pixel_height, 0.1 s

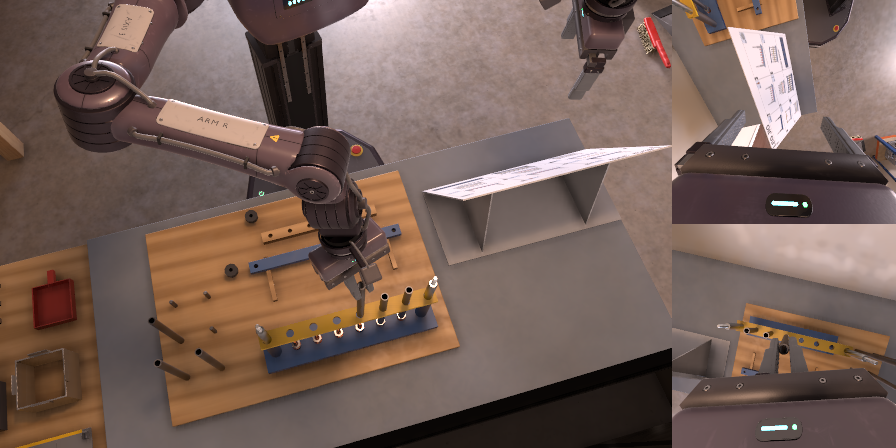R 11 877 256, 19 94 -29, -84 0 -54, 13. L 356 741 589, 0 100 0, 6 0 100, 110. Base. Camera 1216, -3 92 39, 100 3 0

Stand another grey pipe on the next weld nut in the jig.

R360287335500500500487 L573061475 B500500500
